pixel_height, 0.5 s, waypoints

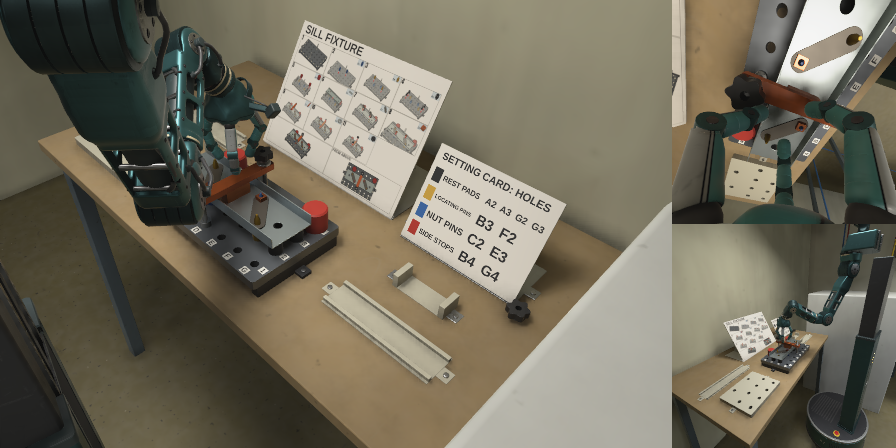R -187 627 919, 1 100 0, -80 1 -60, 51, tips 0 -29 151, 32 18 152, -31 18 153. Base. Camera 776, 1 66 76, 100 -1 0

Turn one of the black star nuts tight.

R257154148500490500506t500491502i500500500m500500500 B500500501
